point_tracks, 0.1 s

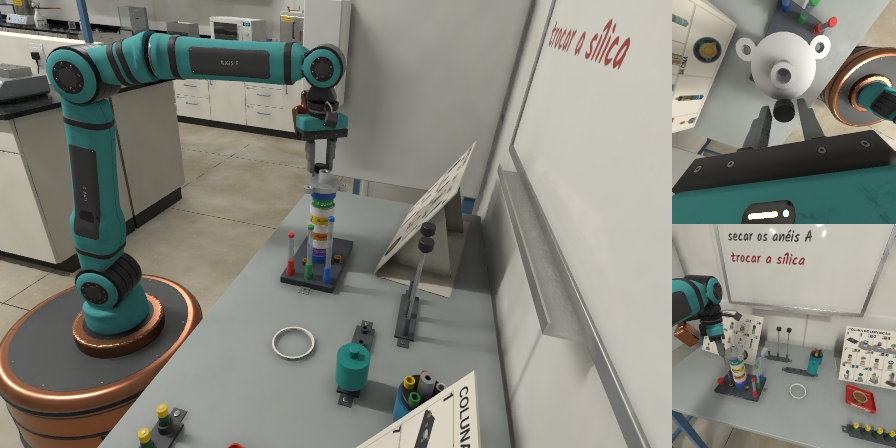R -38 -138 944, -7 87 49, -89 17 -42, 37. Camera 588, 7 -87 -49
0: (321.6, 114.6, 0.885)
1: (329.7, 163.9, 0.956)
2: (308.2, 166.4, 0.932)

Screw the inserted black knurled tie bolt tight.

0: (321.8, 114.6, 0.885)
1: (325.6, 162.0, 0.965)
2: (312.4, 168.5, 0.922)
